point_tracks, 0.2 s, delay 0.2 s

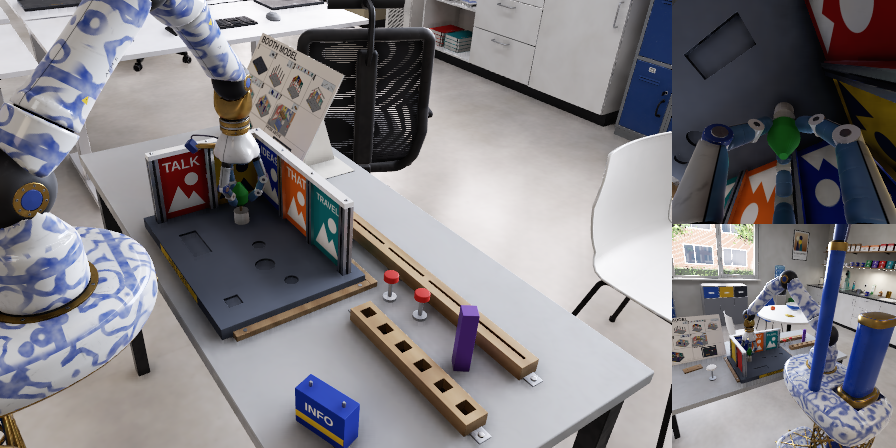R -204 -62 1293, -2 85 53, 45 -47 76, 30, tips 0 -23 146, 20 12 146, -20 11 146. Base. Camera 735, 2 -84 -54
0: (235.2, 142.3, 1.229)
1: (232.2, 199.1, 1.274)
2: (245.7, 188.9, 1.312)
3: (0.000, -0.023, 0.146)
4: (0.020, 0.012, 0.146)
5: (-0.020, 0.011, 0.146)
base: (0.000, 0.000, 0.000)

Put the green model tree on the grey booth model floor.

0: (235.0, 143.4, 1.229)
1: (232.8, 199.9, 1.275)
2: (245.8, 189.9, 1.312)
4: (0.020, 0.011, 0.146)
5: (-0.020, 0.011, 0.147)
